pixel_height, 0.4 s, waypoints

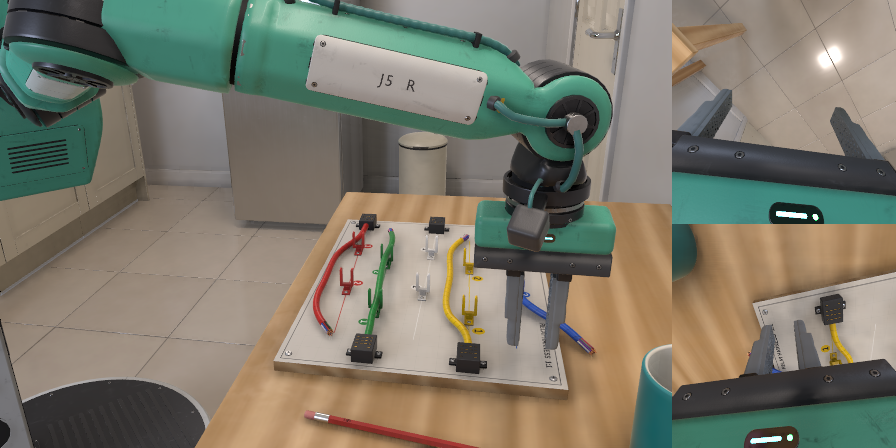R 171 320 501, 1 100 1, -97 1 25, 23. L -123 145 1223, 0 100 0, -54 0 84, 110. Camera 361, -1 38 92, 100 4 0

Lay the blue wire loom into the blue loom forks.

R536270104499500500538 L273051216500500500500
